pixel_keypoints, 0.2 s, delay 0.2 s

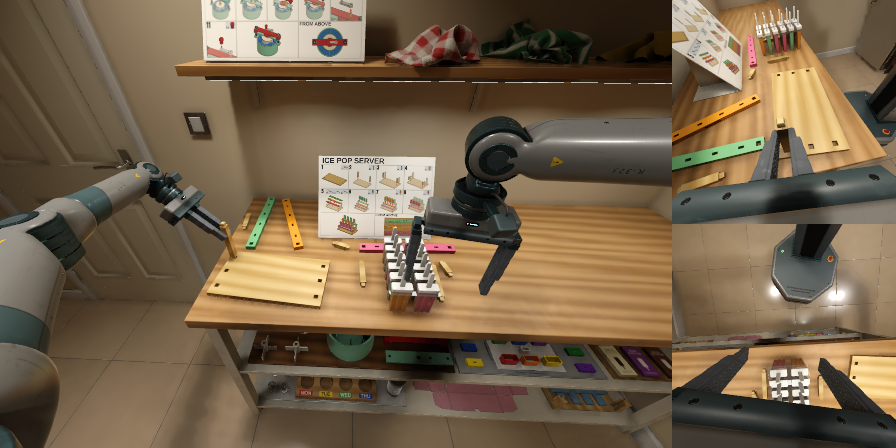R 211 107 496, 0 80 60, -97 -15 20, 128. L -352 31 807, 70 62 35, -14 60 -79, 17. Base. Head 14 37. Camera 1491, 0 -80 -60

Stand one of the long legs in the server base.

R626509499649592500569570500 L355481510387519516391514500 E500501
